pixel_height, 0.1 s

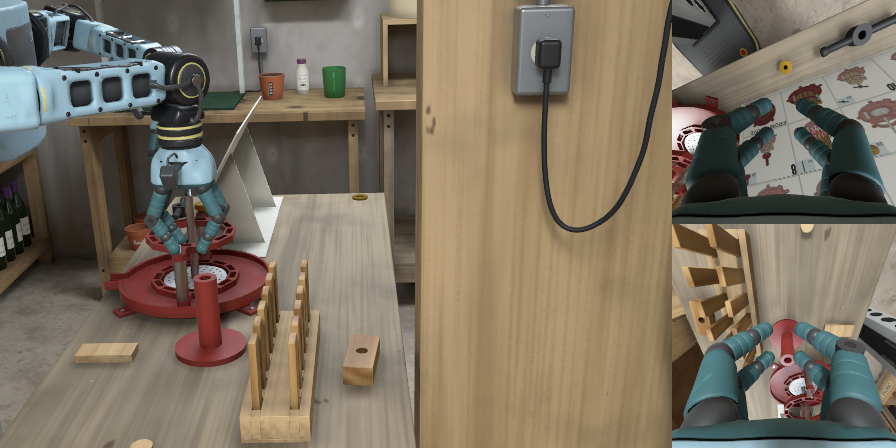R -211 368 1004, 0 100 0, -100 0 2, 22, tips 18 -19 131, 19 19 131, -19 19 131, -19 -19 131. L -362 427 1632, 0 100 0, 39 0 92, 24, tips 19 20 131, 19 -20 131, -19 -20 131, -19 20 131. Base. Camera 596, -1 33 94, 100 3 0

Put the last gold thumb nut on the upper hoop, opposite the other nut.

R189238228500500500501t500500500i500500500m500500500r500500500 L168185123500478499501t500500500i500500500m500500500r500500500 B500500500
